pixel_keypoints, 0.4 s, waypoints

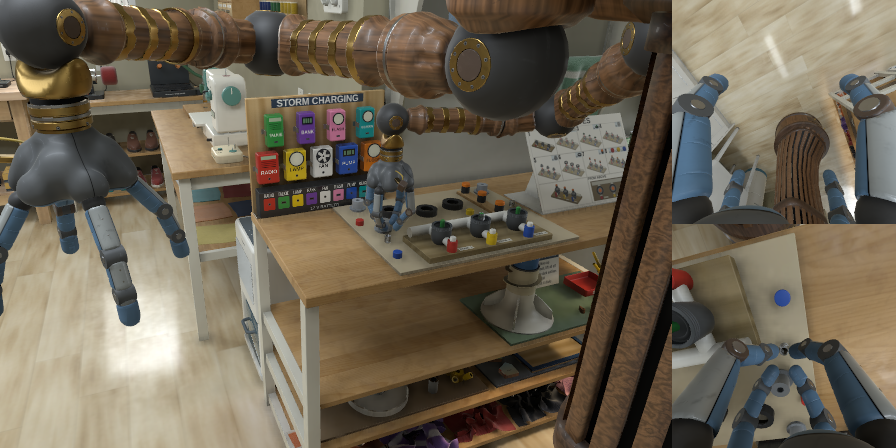R 144 -4 1400, 1 91 40, -82 -23 53, 28, tips 0 -24 179, 23 0 179, 0 24 178, -24 0 178. L -295 60 629, 0 91 41, -65 -31 69, 195, tips 0 110 179, 110 0 179, 0 -110 179, -110 0 179. Camera 639, 0 -91 -41

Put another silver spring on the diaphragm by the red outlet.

R553450510559514510544507510t500501500i499500500m500499500r500500500 L241433500
